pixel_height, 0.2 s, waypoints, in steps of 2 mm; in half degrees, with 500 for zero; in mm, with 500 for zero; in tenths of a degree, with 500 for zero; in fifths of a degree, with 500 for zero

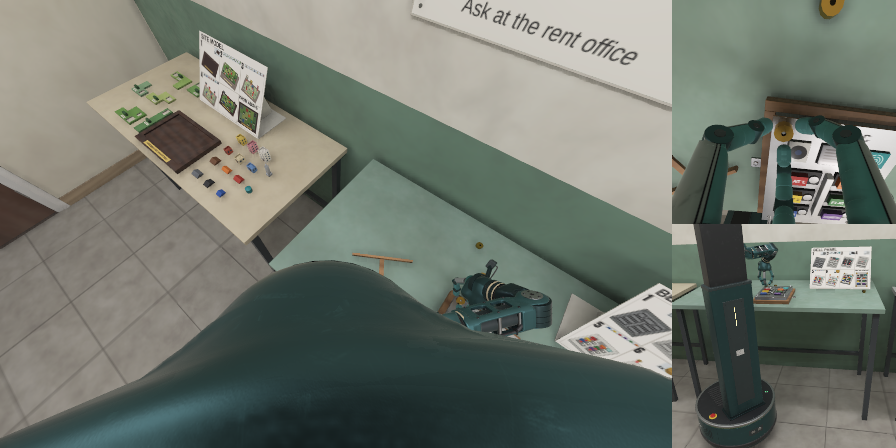R 399 792 149, 0 100 0, 47 0 -88, 32, tips 0 -24 153, 21 12 152, -21 12 152. Base. Head -7 62. Camera 1707, 0 88 47, 100 0 0

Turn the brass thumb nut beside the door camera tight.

R462299458500392502501t500499499i500500500m500500500 B500500500
